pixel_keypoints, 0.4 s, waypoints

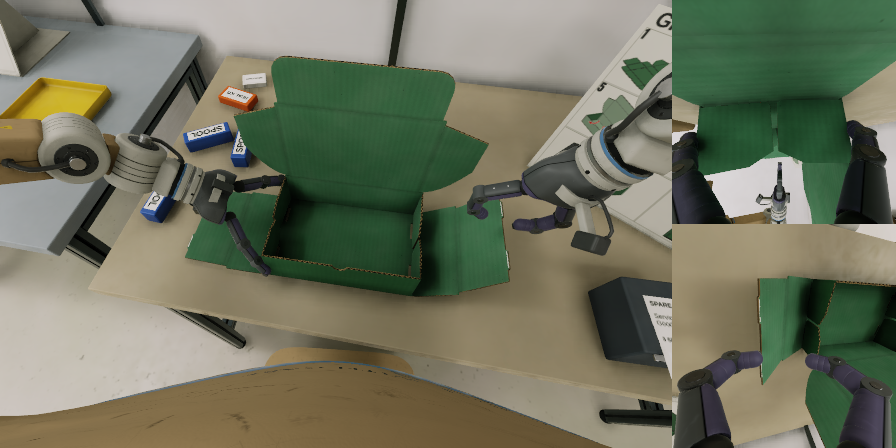R 229 -3 451, -24 37 90, -96 -24 -16, 44, tips 0 -30 130, 0 30 130. L -97 -8 567, 81 34 48, 9 -88 46, 126, tips 0 78 143, 0 -99 131. Base. Head 4 60. Camera 1324, 0 -50 -87

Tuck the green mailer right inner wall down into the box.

R801481536722540523690524516t500501500i500500500 L380455501452443501438550501t500490504i500510507 B500500500
